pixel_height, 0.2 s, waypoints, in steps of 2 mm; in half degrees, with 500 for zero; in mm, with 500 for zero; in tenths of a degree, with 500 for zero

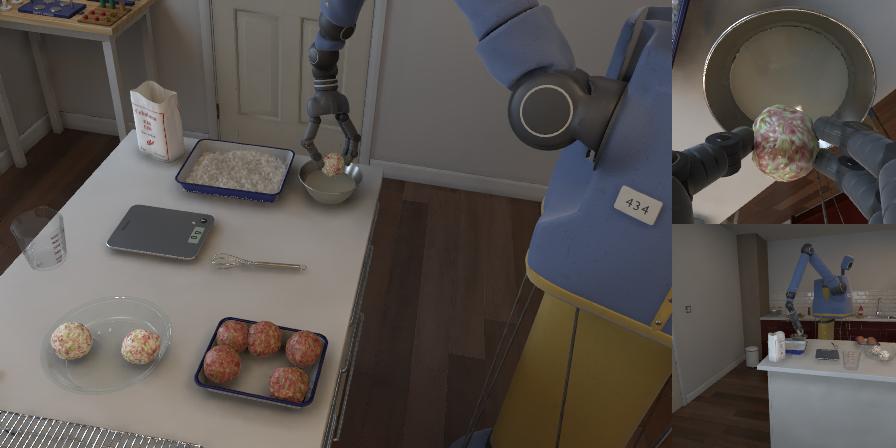R 44 874 1361, 13 92 -36, 93 1 37, 47, tips 0 -35 177, 15 34 178, -15 35 178. Base. Camera 1890, 4 62 78, 100 -6 0

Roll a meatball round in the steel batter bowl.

R331159507510500504486t500504499i500497499m500496499 B500500500
